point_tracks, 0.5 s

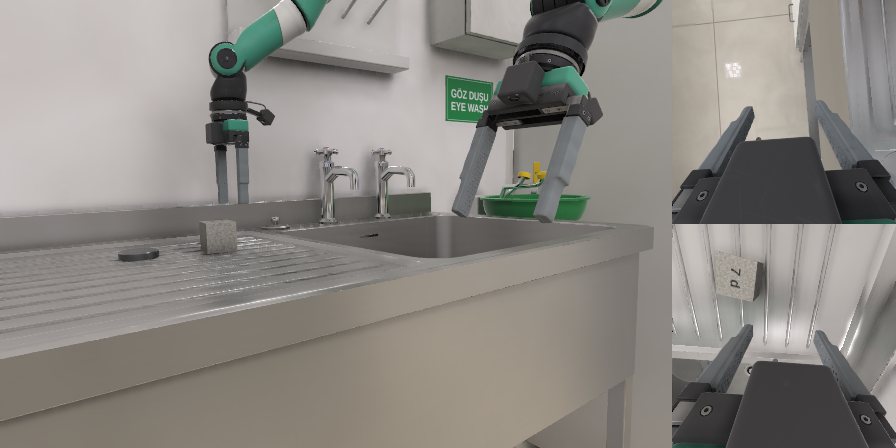R -193 -51 877, 2 99 10, -59 -7 81, 80. L 159 -18 451, -37 91 -19, -59 -7 81, 80. Base. Camera 400, -2 -99 -10
0: (228.9, 130.7, 0.864)
1: (243.4, 196.5, 0.836)
2: (221.3, 195.4, 0.917)
10: (535.8, 97.3, 0.474)
11: (458.5, 202.9, 0.491)
12: (550.0, 206.7, 0.410)
base: (0.000, 0.000, 0.000)

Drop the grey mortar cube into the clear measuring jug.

0: (229.1, 130.8, 0.865)
1: (243.7, 196.6, 0.837)
2: (221.6, 195.4, 0.917)
10: (535.9, 97.5, 0.474)
11: (458.8, 203.1, 0.491)
12: (550.3, 207.0, 0.411)
base: (0.061, 0.014, 0.001)
